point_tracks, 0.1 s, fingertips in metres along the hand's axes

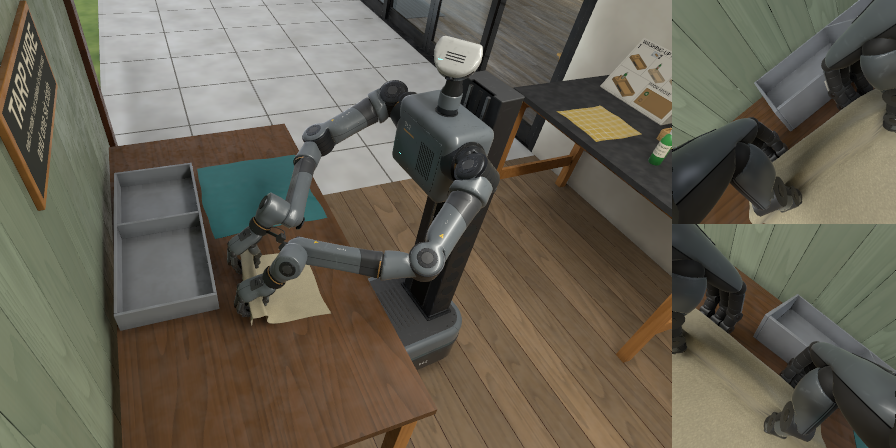R -282 133 1416, -5 76 65, -93 21 -31, 31, tips 17 11 124, 25 61 125, 6 57 125, -13 54 122. L -238 228 1320, -9 68 73, 97 -11 22, 33, tips 16 -15 124, 25 -66 125, 6 -63 125, -14 -62 122. Base. Camera 1129, 7 -72 -69
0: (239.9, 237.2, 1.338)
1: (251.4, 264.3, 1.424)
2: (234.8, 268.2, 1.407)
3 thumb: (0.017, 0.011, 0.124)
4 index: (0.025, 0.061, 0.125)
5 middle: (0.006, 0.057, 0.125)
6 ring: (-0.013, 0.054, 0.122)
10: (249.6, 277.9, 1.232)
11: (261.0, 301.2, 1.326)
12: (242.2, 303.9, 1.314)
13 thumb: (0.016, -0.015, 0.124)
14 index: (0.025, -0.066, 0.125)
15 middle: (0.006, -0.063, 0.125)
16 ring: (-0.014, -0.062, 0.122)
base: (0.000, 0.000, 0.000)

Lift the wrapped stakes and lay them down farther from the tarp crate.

0: (236.4, 229.0, 1.312)
1: (246.0, 257.5, 1.396)
2: (234.0, 260.4, 1.384)
3 thumb: (0.018, 0.035, 0.121)
4 index: (0.024, 0.050, 0.122)
5 middle: (0.006, 0.050, 0.123)
6 ring: (-0.012, 0.049, 0.121)
10: (246.4, 269.5, 1.206)
11: (255.5, 294.2, 1.298)
12: (241.8, 296.2, 1.290)
13 thumb: (0.018, -0.037, 0.120)
14 index: (0.024, -0.058, 0.123)
15 middle: (0.006, -0.057, 0.123)
16 ring: (-0.014, -0.058, 0.121)
